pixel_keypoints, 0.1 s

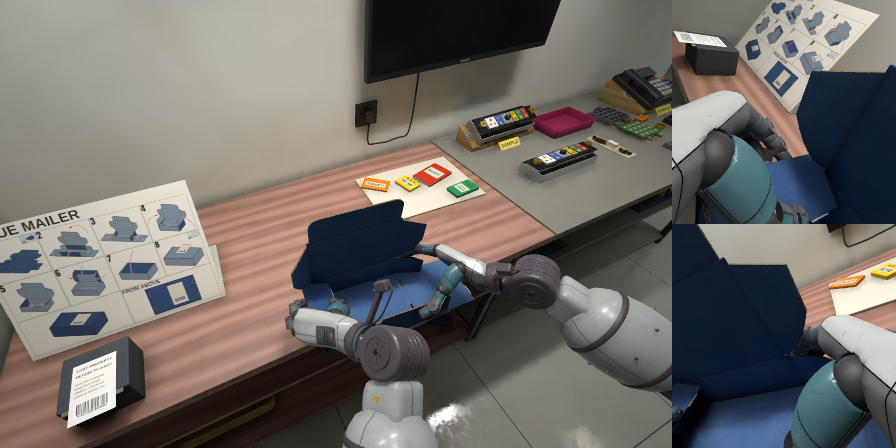R 176 139 770, -81 52 27, -21 -68 70, 119, tips 23 -22 146, 31 141 147, 7 139 149. L -41 181 719, -7 -5 100, 99 -10 6, 45, tips 23 -21 153, 30 -89 156, 6 -83 155. Base. Camera 697, -4 -72 -69

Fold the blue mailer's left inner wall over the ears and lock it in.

R618549504584625502563555503t497505501i500495502m499494502 L494652511495621510474628502t501465492i499530491m501514494 B500500500
